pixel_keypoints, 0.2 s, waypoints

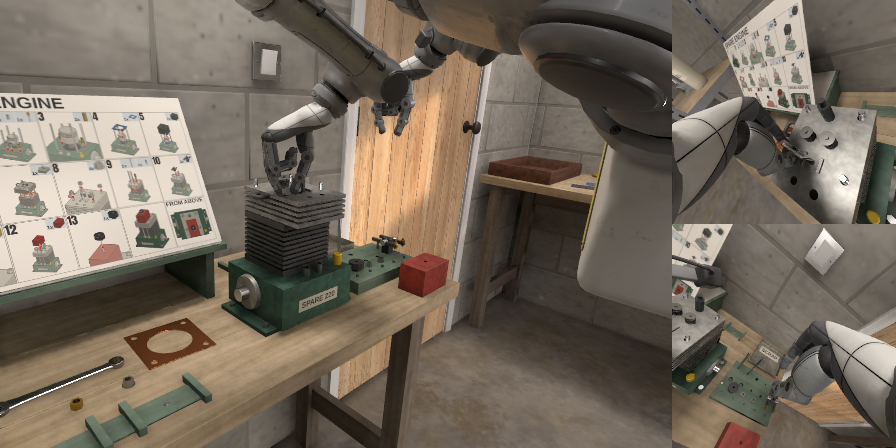R 112 -200 912, -6 95 29, -72 -24 65, 11, tips 15 31 134, 17 70 135, 7 47 80, -11 44 71. L -86 -67 765, -6 95 30, 99 2 15, 2, tips 16 -37 134, 18 -65 135, 7 -47 72, -11 -44 64. Base. Camera 422, 6 -95 -29

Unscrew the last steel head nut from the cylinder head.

R558264499558356501548354497t500500500i500500500m500500500r500500500 L452336500457443494443440506t500500500i500501500m500500500r500500500 B500500500
